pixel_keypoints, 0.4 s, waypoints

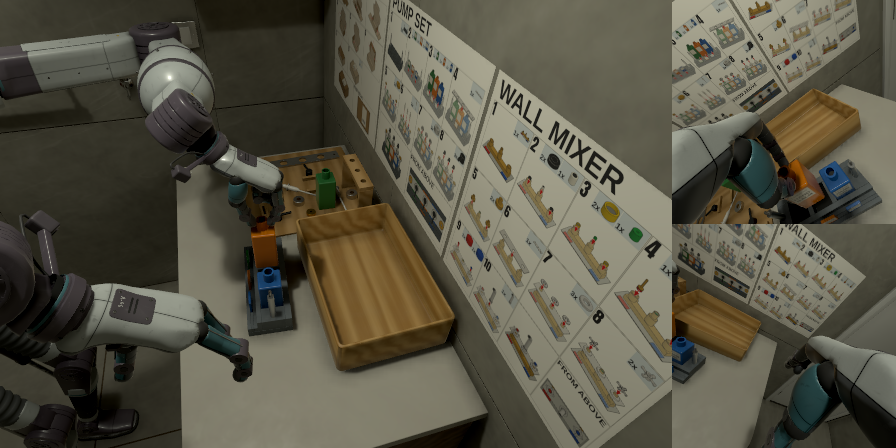R -195 179 533, -2 72 69, 99 -7 10, 119, tips 21 -14 152, 30 130 154, 6 130 154. L -153 -12 870, -2 72 69, -98 11 -15, 8, tips 22 -38 153, 24 -75 154, 9 -56 78. Camera 1711, 2 -72 -69

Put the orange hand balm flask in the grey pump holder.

R320625500t500500500i500500500m500500500 L422451544423516541432515539t503478493i503521492m500500500
